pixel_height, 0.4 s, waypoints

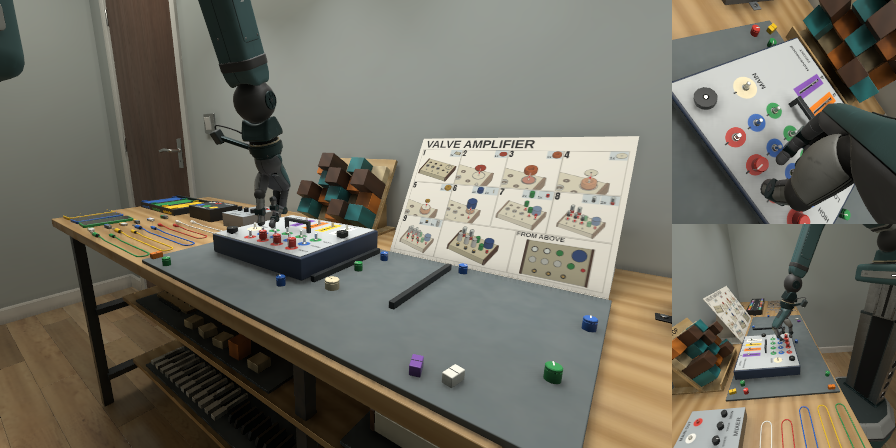R -145 163 719, -15 94 -30, 42 34 84, 11, tips 15 29 124, 15 65 125, 6 44 74. Base. Camera 266, 0 23 97, 100 1 0

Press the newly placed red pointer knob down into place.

R265220102510499495493t500506500i500495500m500500499 B500500500
